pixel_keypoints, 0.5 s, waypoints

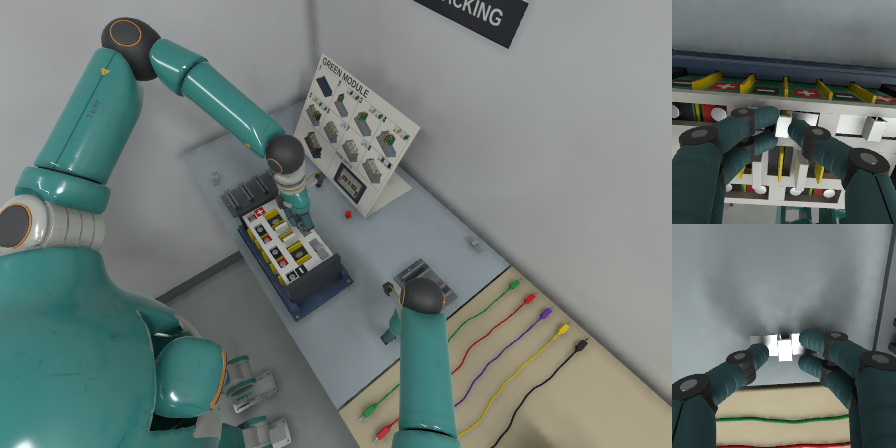R 152 252 726, 2 53 85, 83 -49 29, 24, tips 0 -21 146, 12 20 146, -12 19 147. L -89 -2 767, 2 54 84, 60 66 -44, 7, tips 0 12 145, 12 -12 146, -12 -12 146. Base. Camera 770, -2 -54 -84

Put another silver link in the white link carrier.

R572636503555667501571648504t500499500i500500500m500501499 L457454505466502507461495502t500494497i500504499m500504499 B500500500
